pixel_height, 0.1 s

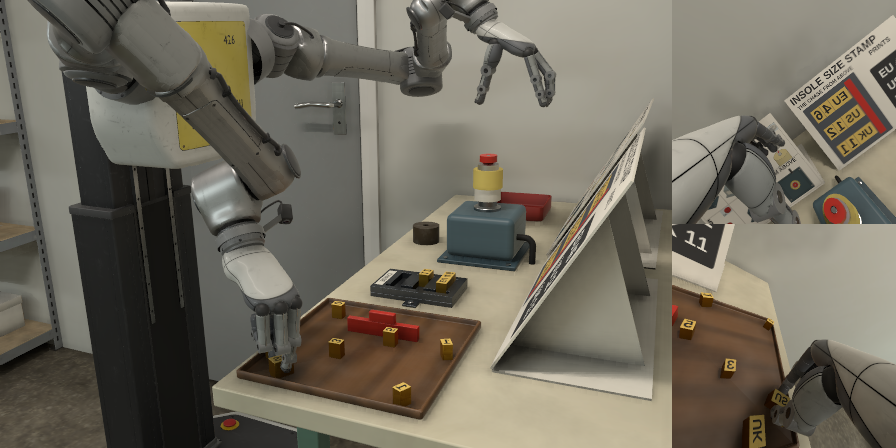R -90 405 789, 0 100 0, 50 0 -86, 7, tips 16 34 134, 17 67 136, 6 47 80, -11 44 71. L 322 131 1254, 0 100 0, -88 0 47, 104, tips 9 10 133, 25 -112 135, 6 -113 135, -11 -113 131. Base. Camera 435, -1 28 96, 100 4 0

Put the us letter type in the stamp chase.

R279355030500500500498t500501500i500498500m500499499r500500500 L510098304500500500500 B500500500
